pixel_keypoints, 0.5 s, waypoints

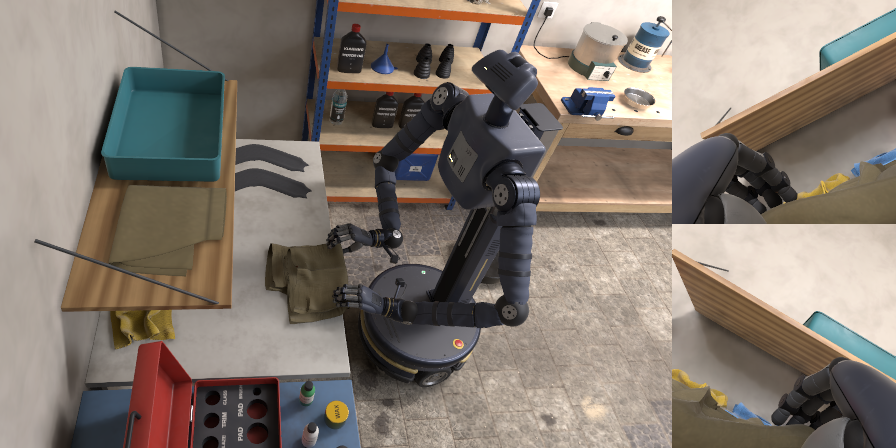R -9 83 1794, -90 43 7, -35 -59 -73, 31, tips 15 21 124, 21 67 125, 4 66 126, -12 67 121, -28 69 109. L 11 226 1669, -93 12 35, 35 59 73, 30, tips 15 -22 124, 21 -65 125, 4 -69 125, -12 -68 122, -28 -69 109. Base. Camera 2204, 13 -67 -73

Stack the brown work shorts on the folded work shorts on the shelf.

R528514503498541499495534507t500508500i500490500m500489500r500492500l500490500 L539604504505612500501604507t500493500i500510500m500508500r500510500l501510500 B500500500
